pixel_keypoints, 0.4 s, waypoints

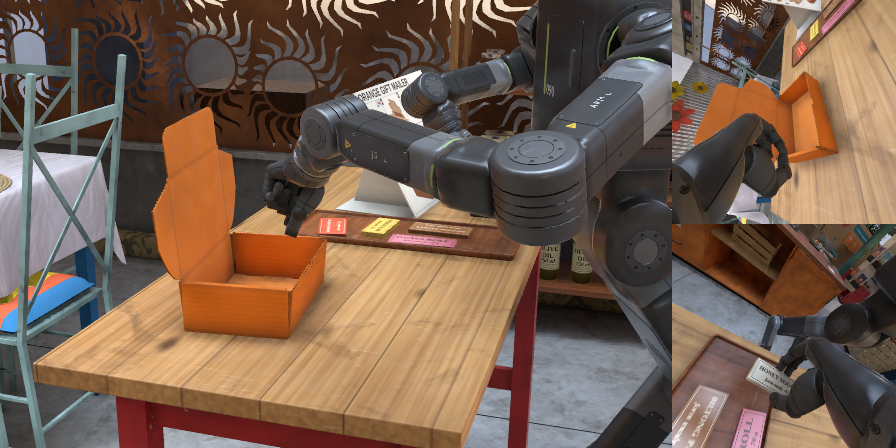R 270 -48 1772, 2 96 28, 88 12 -45, 31, tips 15 21 124, 24 66 126, 6 67 125, -10 43 56, -22 42 51. L -71 16 1321, -35 89 30, 16 37 -92, 0, tips 16 -41 106, 20 -50 107, 6 -45 63, -10 -43 56, -22 -42 51. Base. Camera 574, 0 -96 -29

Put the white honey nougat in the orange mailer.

R621360483611451484627456482t502516497i499490498m499493498r500500500l501500501 L479402500451519500449511500t504483489i503515488m500501501r500500500l501501501 B500500500
